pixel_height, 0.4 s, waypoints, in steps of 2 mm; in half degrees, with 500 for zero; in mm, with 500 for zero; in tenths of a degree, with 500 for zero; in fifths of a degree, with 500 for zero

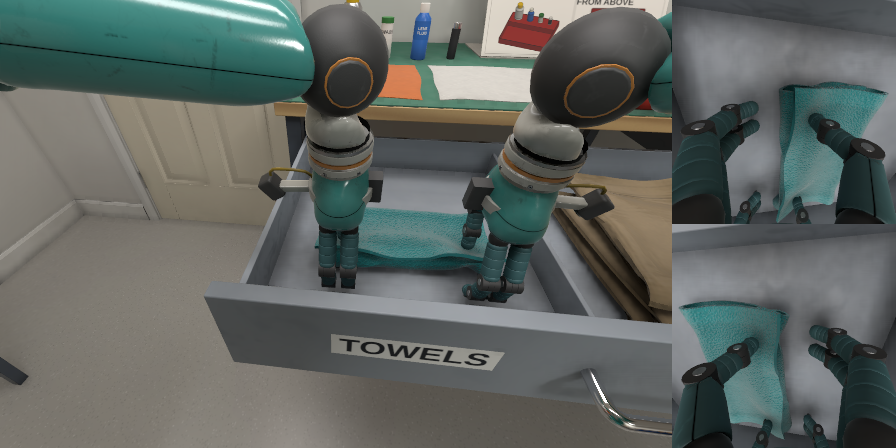R 176 285 261, 0 99 15, -10 15 -98, 56, tips 0 -37 146, 12 36 147, -12 36 147. L 7 286 280, 2 99 15, 8 -15 99, 55, tips 0 36 146, 12 -36 147, -12 -36 147. Base. Head 6 40. Camera 1040, 0 64 76, 100 0 0

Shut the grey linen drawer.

R482249390501500500501t500500500i500500500m500501500 L339238391501500500501t500501500i500500500m500499500 B500500500
